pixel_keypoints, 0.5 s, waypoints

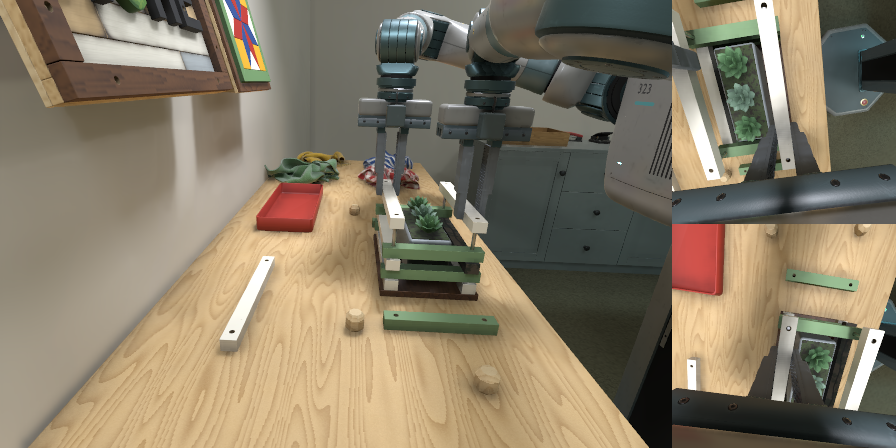R 101 -70 740, -3 94 35, 100 4 -3, 21. L 219 -21 623, -3 94 35, 100 4 -4, 21. Base. Camera 1127, 3 -94 -35

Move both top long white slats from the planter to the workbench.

R556334488543429489560430489 L645347485643461487624459486 B500500500
